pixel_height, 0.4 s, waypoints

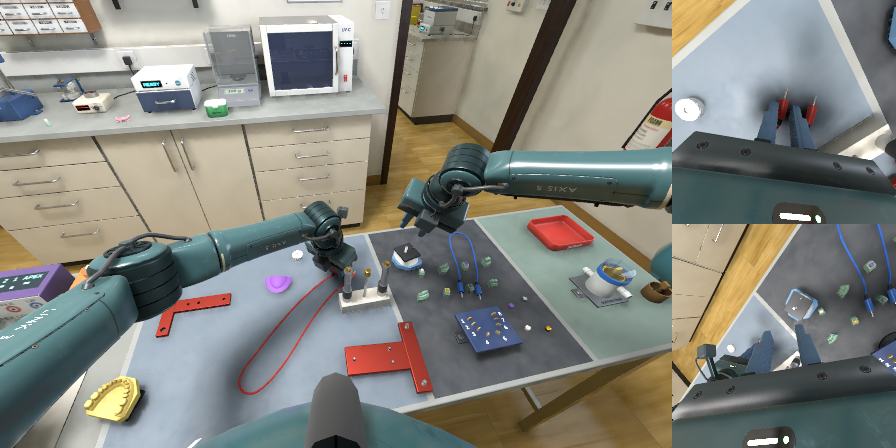R 166 409 445, -11 91 41, 89 27 -36, 32. L 3 563 453, 15 97 21, 80 0 -60, 17. Base. Head 0 42. Camera 577, 0 67 74, 100 0 0

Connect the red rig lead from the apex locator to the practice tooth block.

R413225169 L335268013501500500483 B500500500
